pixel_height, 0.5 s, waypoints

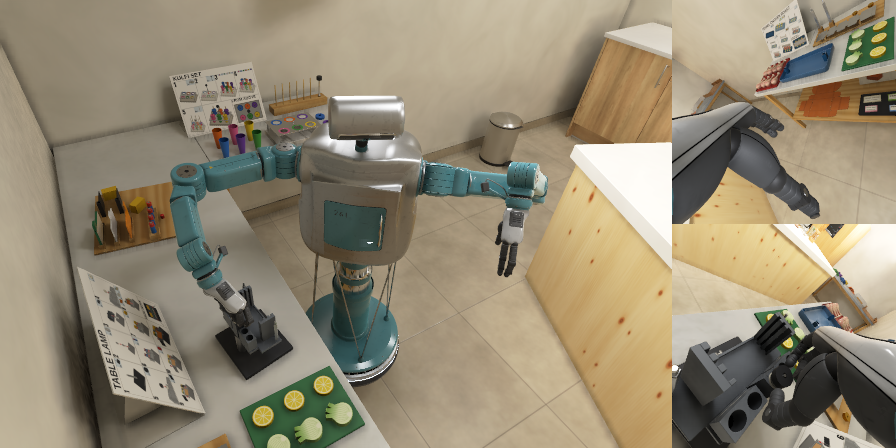R -243 981 720, -1 100 0, 79 1 -61, 22, tips 16 21 107, 17 73 108, 6 44 74. L 466 827 830, 0 100 0, 18 0 98, 96, tips 15 12 123, 21 -106 124, 4 -106 125. Base. Camera 1129, 2 66 75, 100 -3 0

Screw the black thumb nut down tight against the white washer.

R237319148501385499501t500500500i500501500m500500500 L500255302 B500500500
